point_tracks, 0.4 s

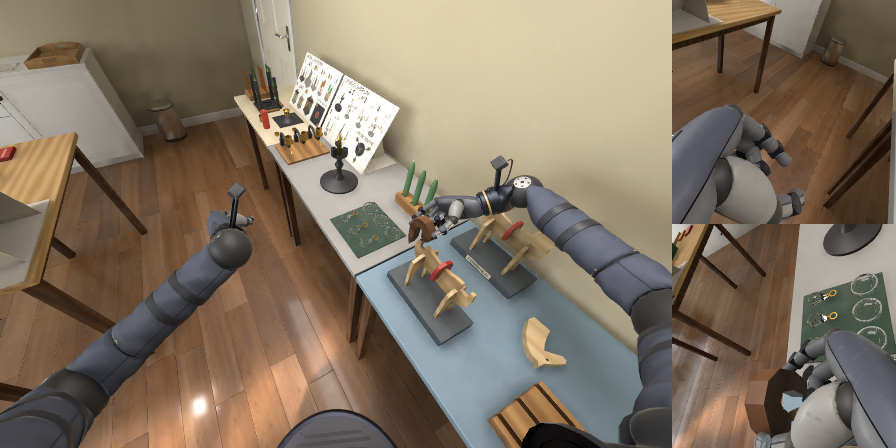R 220 9 632, -74 67 -6, -43 -39 82, 41, tips 15 9 124, 15 87 126, 6 44 63, -10 42 56, -22 42 51. L -241 -17 662, 23 -13 97, 96 21 -20, 13, tips 15 -27 124, 15 -66 125, 6 -44 74, -10 -41 66, -21 -39 59. Base. Camera 690, 0 -67 -74
0: (458.1, 194.3, 0.640)
1: (433.0, 231.7, 0.607)
2: (415.4, 221.7, 0.657)
3: (0.015, 0.009, 0.124)
4: (0.015, 0.087, 0.126)
5: (0.006, 0.044, 0.063)
6: (-0.010, 0.042, 0.056)
7: (-0.022, 0.042, 0.051)
10: (209.6, 222.4, 0.546)
11: (247.6, 217.8, 0.658)
12: (236.5, 215.3, 0.665)
13: (0.015, -0.027, 0.124)
14: (0.015, -0.066, 0.125)
15: (0.006, -0.044, 0.074)
16: (-0.010, -0.041, 0.066)
17: (-0.021, -0.039, 0.059)
base: (0.000, 0.000, 0.000)

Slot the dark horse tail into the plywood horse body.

0: (457.1, 197.2, 0.646)
1: (429.5, 232.9, 0.621)
2: (416.5, 225.1, 0.659)
3: (0.016, 0.026, 0.123)
4: (0.016, 0.069, 0.125)
7: (-0.021, 0.042, 0.051)
10: (209.5, 222.4, 0.546)
11: (247.6, 217.9, 0.658)
12: (236.4, 215.3, 0.665)
17: (-0.021, -0.040, 0.059)
